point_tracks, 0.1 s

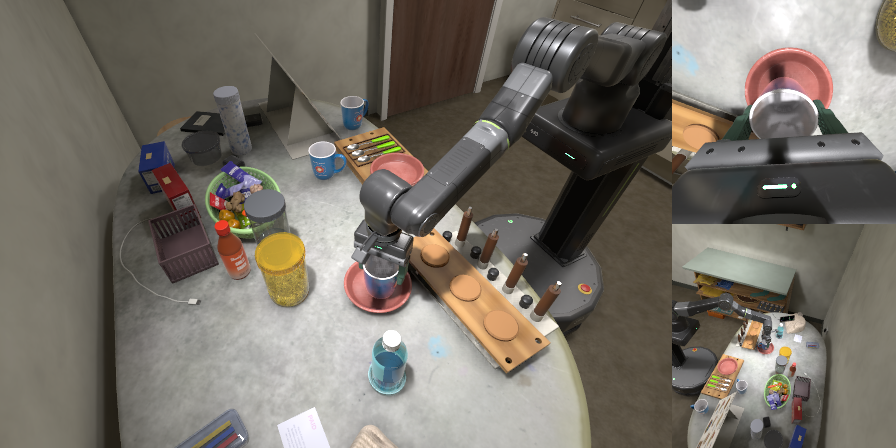R 100 102 819, 5 68 73, -87 -33 37, 81. Base. Camera 748, -5 -68 -73
0: (382.7, 233.3, 0.731)
1: (401.9, 278.0, 0.800)
2: (359.8, 260.9, 0.837)
base: (0.000, 0.000, 0.000)

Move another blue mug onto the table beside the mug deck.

0: (383.3, 228.4, 0.721)
1: (400.5, 273.3, 0.792)
2: (362.2, 257.7, 0.825)
